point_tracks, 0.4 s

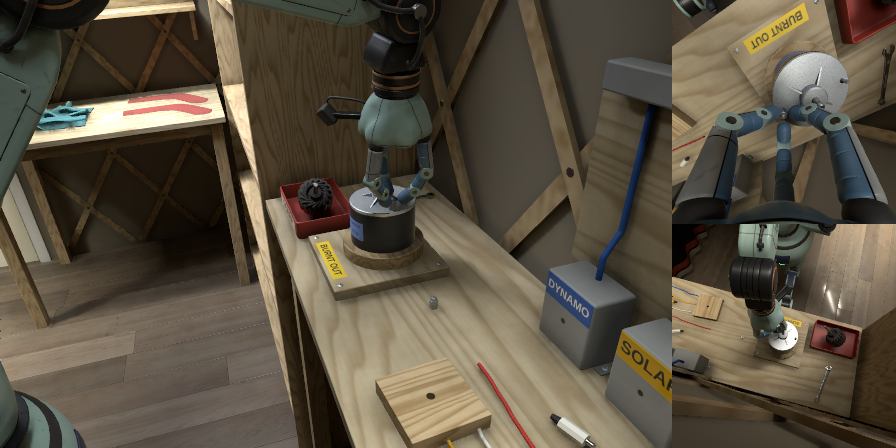R 80 -44 708, 4 82 57, 66 -45 60, 15, tips 0 -15 147, 13 8 147, -13 8 147. Base. Camera 442, -6 -87 -48
0: (394.0, 112.4, 0.639)
1: (384.0, 197.2, 0.698)
2: (398.3, 187.1, 0.719)
3: (0.000, -0.015, 0.147)
4: (0.013, 0.008, 0.147)
5: (-0.013, 0.008, 0.147)
base: (0.000, 0.000, 0.000)

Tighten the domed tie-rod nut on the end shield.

0: (393.5, 112.4, 0.640)
1: (395.0, 198.2, 0.695)
2: (387.4, 186.1, 0.723)
5: (-0.014, 0.008, 0.147)
